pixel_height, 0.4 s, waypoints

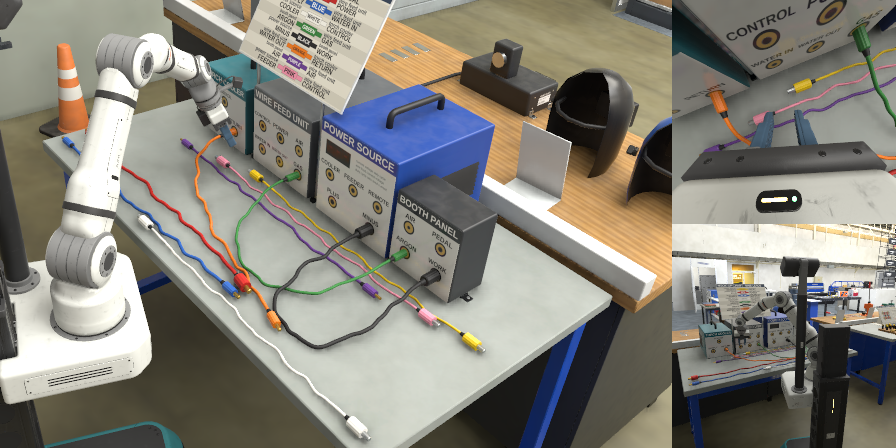R -211 1043 1806, 37 92 16, 40 0 -92, 29. Base. Camera 1162, 4 59 81, 100 -7 0

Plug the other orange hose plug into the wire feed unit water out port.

R238169114499545501500 B500500500
